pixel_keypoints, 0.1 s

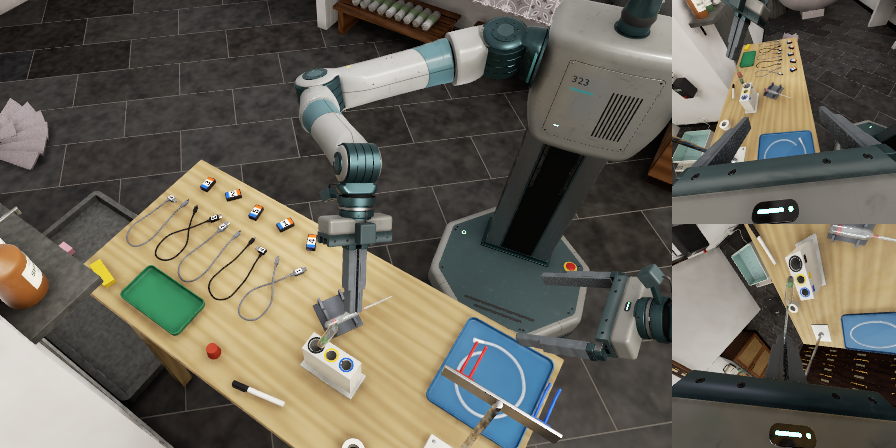R 31 149 927, -2 99 17, 88 -6 47, 3. L 358 149 898, -67 4 74, 52 -69 50, 128. Camera 1133, -2 -59 -81

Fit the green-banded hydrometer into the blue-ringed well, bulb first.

R506540482505637484515635477 L771634500712578500686674500
